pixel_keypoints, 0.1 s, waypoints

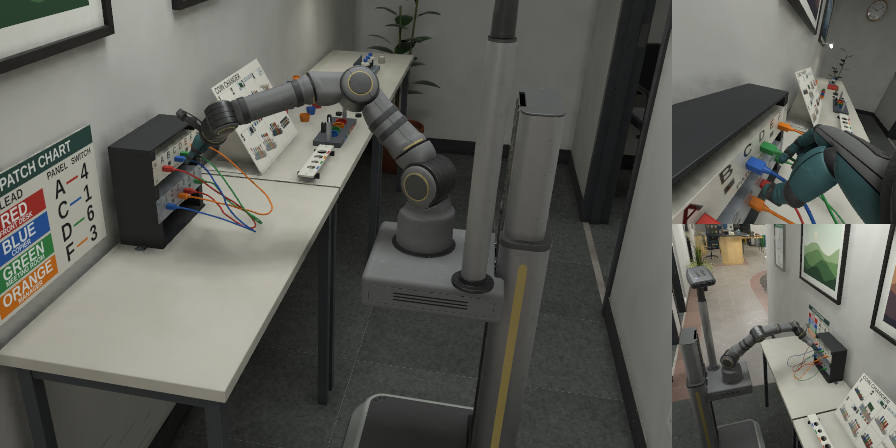R -356 -166 1674, -62 65 45, 20 -42 88, 20, tips 12 17 105, 13 62 105, 5 37 62. Base. Camera 797, 2 -90 -44

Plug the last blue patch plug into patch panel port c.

R393331486363388484370378490t500492500i500508500m500500500
